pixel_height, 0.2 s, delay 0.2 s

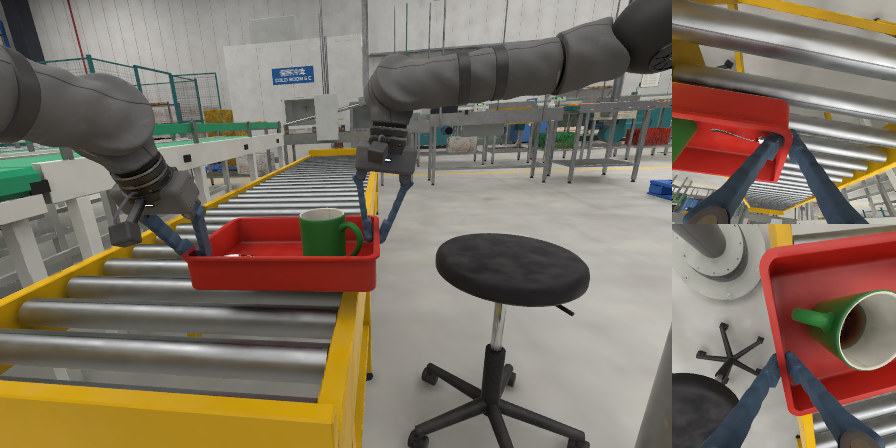R 62 200 564, -14 99 2, -98 -14 12, 3. L -243 200 507, 6 87 49, -99 0 13, 3. Camera 304, -2 30 95, 100 5 0

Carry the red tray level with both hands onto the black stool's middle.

R432223105500501500497 L271241105500501500497
